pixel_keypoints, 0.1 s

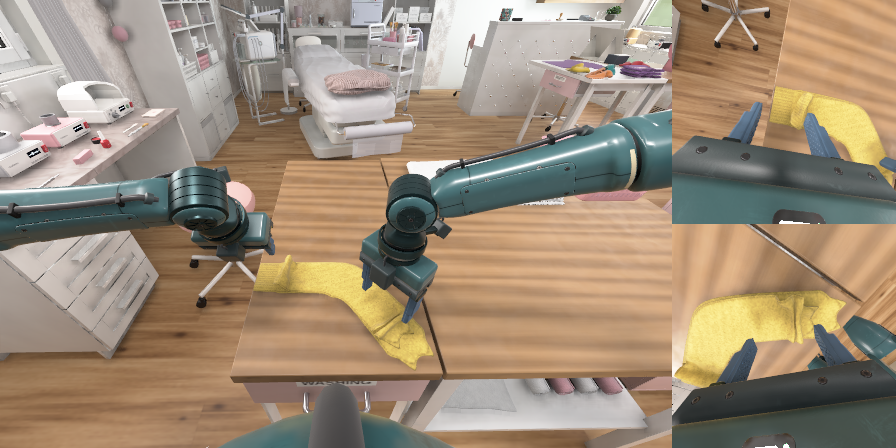R 91 134 480, -3 77 64, 69 48 -54, 80. L -160 48 514, 2 37 93, 100 -1 -1, 60. Base. Head 0 40. Camera 1281, 0 -77 -64

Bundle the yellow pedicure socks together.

R545526534518572529562616545 L374505447425536462382537462
